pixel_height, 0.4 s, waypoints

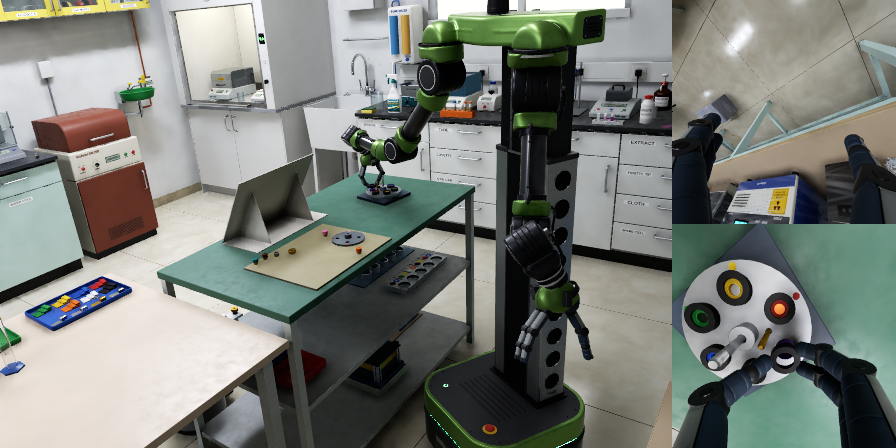R 87 783 2406, 1 100 0, -98 1 -21, 23, tips 0 -21 145, 12 20 146, -12 19 146. L 384 721 984, -12 93 -35, 97 19 16, 126, tips 0 75 145, 12 -74 147, -12 -74 147. Base. Camera 848, -4 37 93, 100 9 0

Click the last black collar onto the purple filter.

R371182065500500500485t500509497i500492498m500493498 L554353126501500500500 B500500500
